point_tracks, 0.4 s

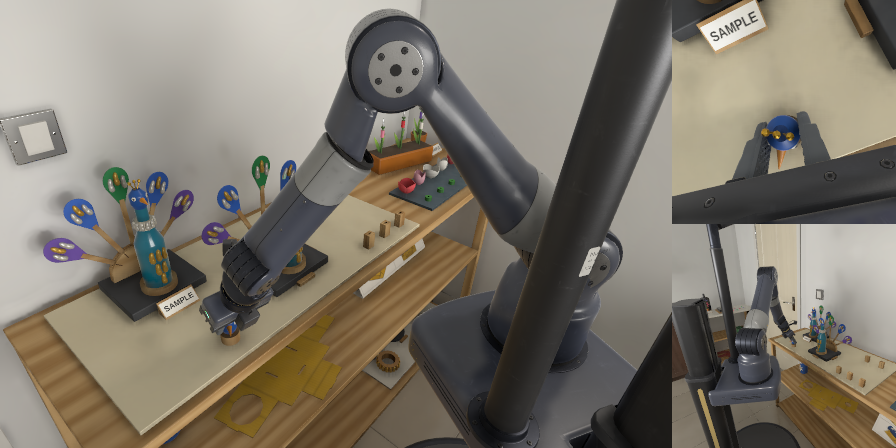R -200 183 790, -35 54 76, 74 -34 58, 30. Base. Camera 625, 2 -85 -52
0: (238.7, 294.5, 0.699)
1: (215.0, 327.9, 0.776)
2: (238.8, 315.2, 0.805)
base: (0.000, 0.000, 0.000)

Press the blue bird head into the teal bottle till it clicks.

0: (238.9, 255.1, 0.670)
1: (215.9, 293.3, 0.748)
2: (235.3, 283.4, 0.773)
